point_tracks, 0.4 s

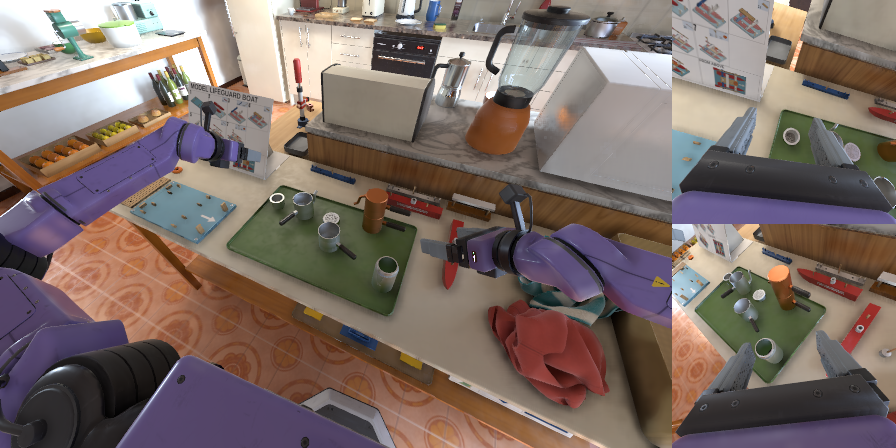R 224 33 495, -34 -7 94, 92 -23 32, 86. L -266 -203 703, 24 -14 96, 95 23 -20, 74. Base. Camera 631, 0 -66 -75
0: (502.9, 249.0, 0.383)
1: (423.9, 245.9, 0.478)
2: (464.1, 232.9, 0.512)
10: (213.5, 146.6, 0.588)
11: (257.6, 156.1, 0.694)
12: (229.3, 150.4, 0.712)
base: (0.000, 0.000, 0.000)

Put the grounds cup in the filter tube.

0: (492.3, 257.1, 0.398)
1: (419.7, 251.0, 0.499)
2: (460.8, 235.7, 0.525)
10: (244.3, 173.6, 0.669)
11: (279.0, 181.5, 0.777)
12: (253.0, 175.7, 0.795)
base: (0.000, 0.000, 0.001)
